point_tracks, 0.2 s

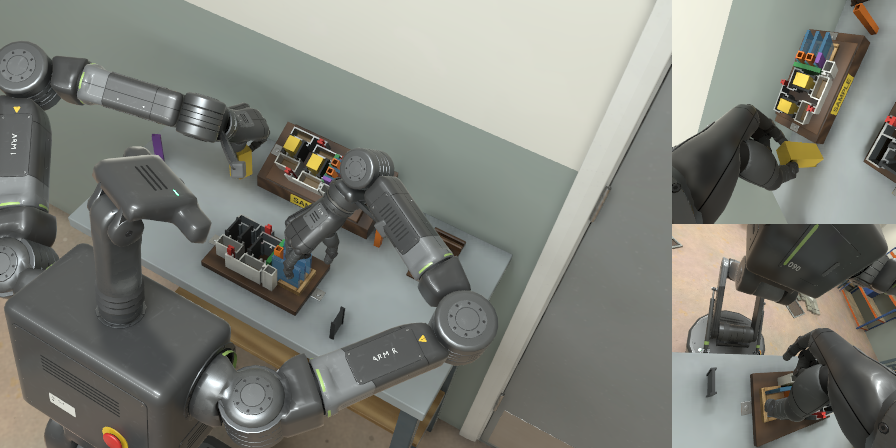R -48 75 1400, -7 62 78, -88 32 -34, 41, tips 14 8 124, 15 85 125, 7 44 74, -10 40 66, -22 39 59. L -178 -140 1504, -25 34 91, -82 42 -39, 13, tips 15 -26 124, 15 -64 125, 7 -45 63, -10 -42 56, -22 -42 51. Base. Camera 1277, 7 -62 -78
0: (311.6, 223.5, 1.306)
1: (323.4, 259.2, 1.410)
2: (292.9, 270.8, 1.390)
3: (0.014, 0.008, 0.124)
4: (0.015, 0.085, 0.125)
5: (0.007, 0.044, 0.074)
6: (-0.010, 0.040, 0.066)
7: (-0.022, 0.039, 0.059)
10: (252.1, 121.5, 1.396)
11: (234.7, 153.3, 1.498)
12: (249.8, 146.7, 1.511)
13: (0.015, -0.026, 0.124)
14: (0.015, -0.064, 0.125)
15: (0.007, -0.045, 0.063)
16: (-0.010, -0.042, 0.056)
17: (-0.022, -0.042, 0.051)
base: (0.000, 0.000, 0.000)

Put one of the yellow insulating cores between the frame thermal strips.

0: (322.8, 234.6, 1.301)
1: (332.7, 267.8, 1.407)
2: (305.5, 283.9, 1.382)
3: (0.015, 0.009, 0.124)
7: (-0.021, 0.039, 0.059)
10: (254.1, 137.4, 1.374)
11: (236.5, 169.4, 1.475)
12: (244.6, 164.2, 1.484)
13: (0.017, -0.043, 0.119)
14: (0.018, -0.048, 0.120)
15: (0.007, -0.044, 0.064)
